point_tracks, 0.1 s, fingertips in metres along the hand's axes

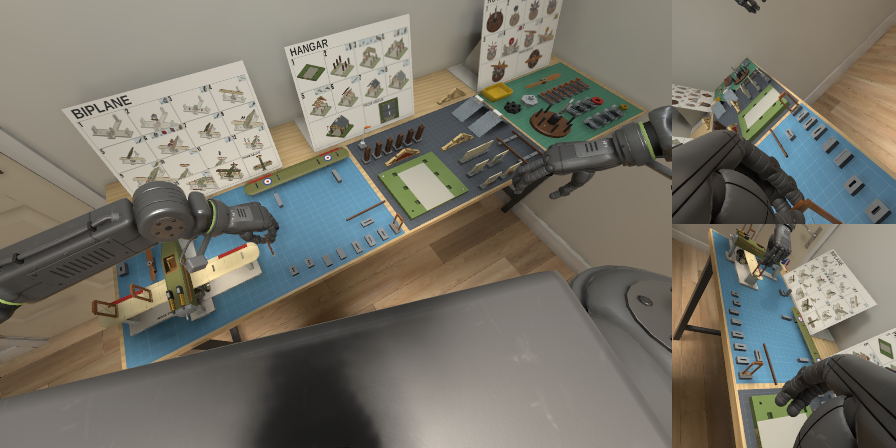R 385 -64 464, 0 48 88, -95 -26 15, 50, tips 13 8 104, 20 70 105, 5 70 105, -8 34 55, -18 33 50. L -149 31 522, 6 45 89, -90 40 -14, 0, tips 13 -32 103, 20 -45 105, 6 -44 105, -8 -35 47, -18 -35 43. Base. Head -12 62. Camera 1424, 0 -47 -88
0: (595.3, 141.1, 0.358)
1: (556.1, 194.1, 0.459)
2: (516.8, 185.2, 0.469)
3 thumb: (0.013, 0.008, 0.104)
4 index: (0.020, 0.070, 0.105)
5 middle: (0.005, 0.070, 0.105)
6 ring: (-0.008, 0.034, 0.055)
7 little: (-0.018, 0.033, 0.050)
10: (243.5, 210.0, 0.414)
11: (261.2, 239.5, 0.520)
12: (270.0, 235.7, 0.523)
13 thumb: (0.013, -0.032, 0.103)
14 index: (0.020, -0.045, 0.105)
15 middle: (0.006, -0.044, 0.105)
16 ring: (-0.008, -0.035, 0.047)
17 little: (-0.018, -0.035, 0.043)
base: (0.000, 0.000, 0.000)
head: (-0.217, 1.078)

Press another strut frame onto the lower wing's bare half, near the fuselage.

0: (595.2, 141.1, 0.358)
1: (556.2, 194.1, 0.459)
2: (516.7, 185.2, 0.469)
4 index: (0.019, 0.071, 0.105)
10: (191.9, 219.8, 0.398)
11: (222.1, 247.8, 0.504)
12: (231.3, 243.9, 0.507)
13 thumb: (0.014, -0.040, 0.101)
14 index: (0.019, -0.041, 0.103)
15 middle: (0.005, -0.040, 0.103)
16 ring: (-0.008, -0.035, 0.048)
